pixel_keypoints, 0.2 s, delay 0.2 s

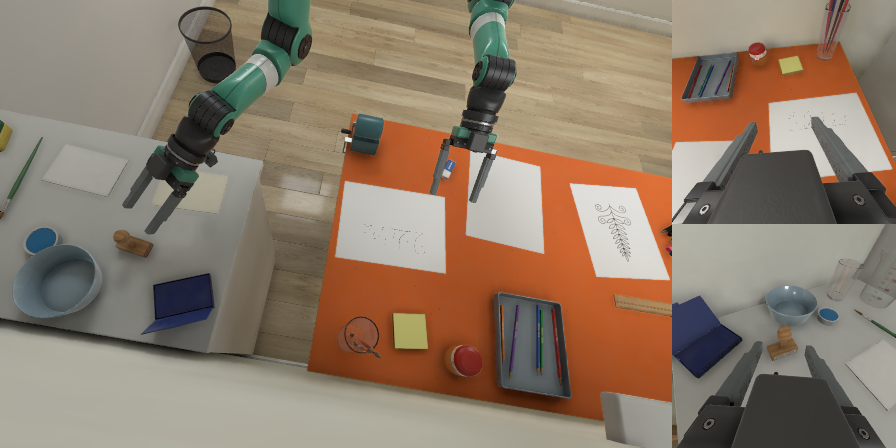R -378 -17 630, -65 73 22, -70 -68 19, 62. L 261 -69 720, -18 91 37, -98 -18 -4, 80. Camera 704, 11 -37 -92

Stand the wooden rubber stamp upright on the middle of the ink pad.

R336420499315512502291469501 L634371500
